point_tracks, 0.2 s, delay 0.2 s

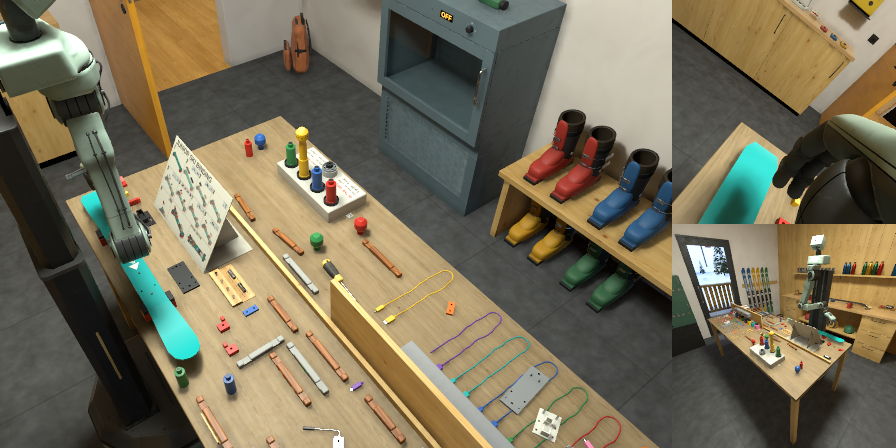R -818 -117 1942, 0 71 71, -57 -58 58, 46, tips 20 23 148, 31 89 150, 8 89 150, -13 48 80. Base. Camera 2298, 0 -71 -71
0: (87.3, 162.0, 1.857)
1: (101.3, 194.5, 1.922)
2: (95.0, 183.9, 1.961)
3: (0.020, 0.023, 0.148)
4: (0.031, 0.089, 0.150)
5: (0.008, 0.089, 0.150)
6: (-0.013, 0.048, 0.080)
base: (0.000, 0.000, 0.000)

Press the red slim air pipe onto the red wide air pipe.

0: (100.4, 146.9, 1.894)
1: (113.3, 179.4, 1.960)
2: (107.5, 169.0, 1.999)
3: (0.020, 0.023, 0.149)
